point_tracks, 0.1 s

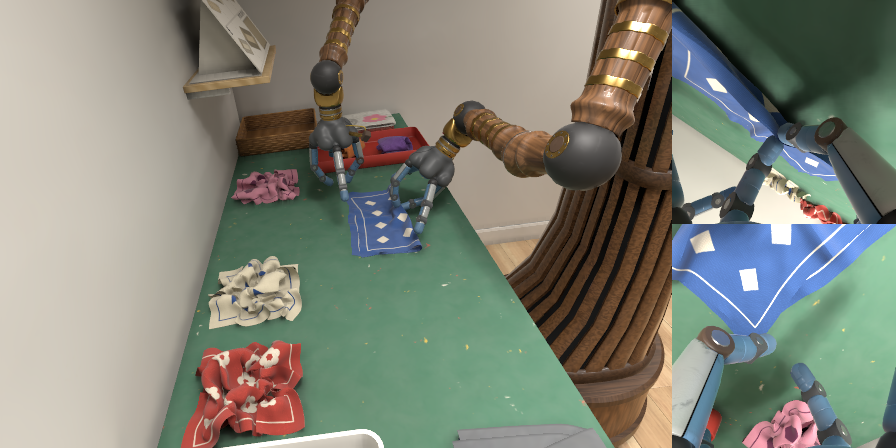R 7 -129 1267, 11 84 53, -99 15 -5, 30, tips 0 -25 179, 146 0 157, 0 25 179, -146 0 157. L 178 -50 1208, -53 74 40, 84 42 34, 0, tips 0 5 175, 146 0 157, 0 -14 175, -146 0 157. Base. Camera 644, -10 -84 -52
0: (332.8, 137.6, 1.204)
1: (346.1, 176.3, 1.268)
2: (328.7, 178.9, 1.266)
3: (0.000, -0.025, 0.179)
4: (0.146, 0.000, 0.157)
5: (0.000, 0.025, 0.179)
6: (-0.146, 0.000, 0.157)
10: (428.3, 169.3, 1.159)
11: (403.8, 206.0, 1.211)
12: (397.9, 202.8, 1.204)
13: (0.000, 0.005, 0.175)
14: (0.146, 0.000, 0.157)
15: (0.000, -0.014, 0.175)
16: (-0.146, 0.000, 0.157)
base: (0.000, 0.000, 0.000)

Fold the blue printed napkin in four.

0: (334.4, 141.2, 1.191)
1: (347.6, 180.2, 1.255)
2: (330.1, 182.7, 1.253)
6: (-0.146, 0.000, 0.158)
10: (431.6, 171.6, 1.164)
11: (402.7, 206.0, 1.211)
12: (397.3, 202.1, 1.203)
13: (0.000, 0.001, 0.173)
15: (0.000, -0.006, 0.169)
